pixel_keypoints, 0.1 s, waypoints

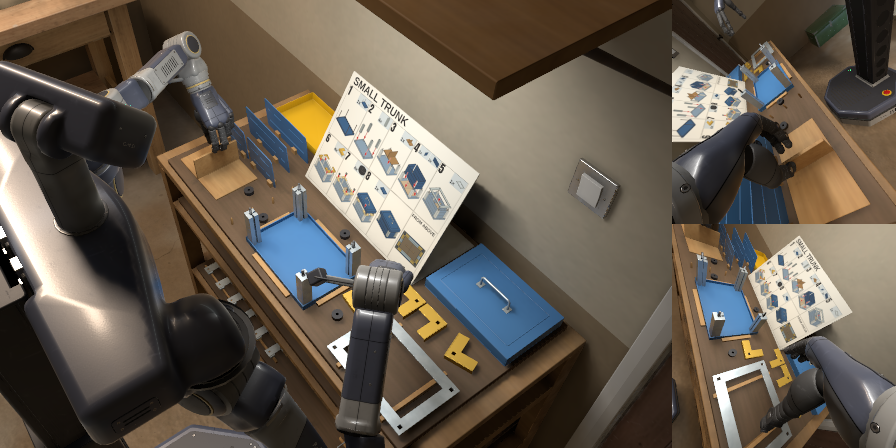R 74 145 1200, 0 65 76, 24 -74 63, 96, tips 15 -12 123, 21 106 124, 4 106 125, -13 107 122, -28 104 102. L -303 -201 1642, 0 65 76, -61 -60 52, 20, tips 15 -30 124, 24 -64 125, 6 -64 125, -10 -40 66, -22 -39 59. Base. Camera 1222, 0 -65 -76

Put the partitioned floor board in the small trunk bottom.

R543558500533657500546580500t500500500r500500500 L373333510376383509382393511t500500500i500500500m500500500r500500500l500500500 B501500500
